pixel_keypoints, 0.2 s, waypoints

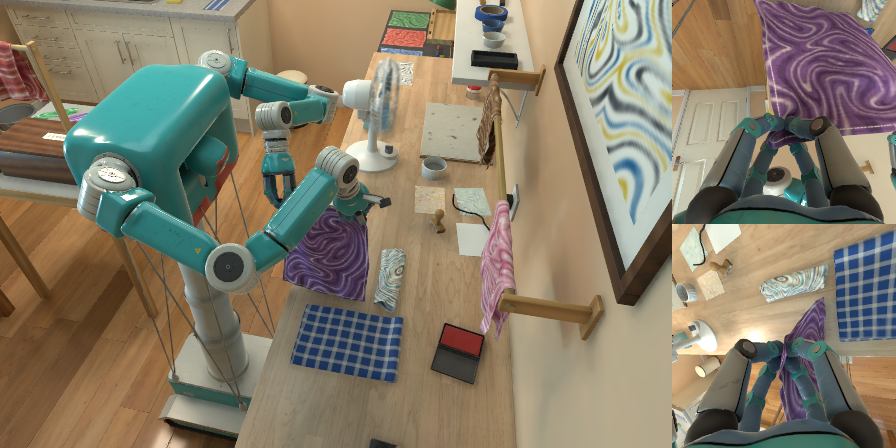R 56 -20 1154, 25 45 86, -90 42 4, 2, tips 0 -9 121, 7 0 121, 0 6 119, -9 0 122. L -135 -49 1188, 7 98 16, 82 -15 55, 2, tips 0 9 123, 8 0 123, 0 -7 122, -6 0 121. Base. Camera 2011, -1 -73 -69

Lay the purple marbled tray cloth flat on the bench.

R512450517525485516520488515t500509494i485500491m500488493r515500490 L442399512449469513444471516t500488493i481500488m500516489r516500490
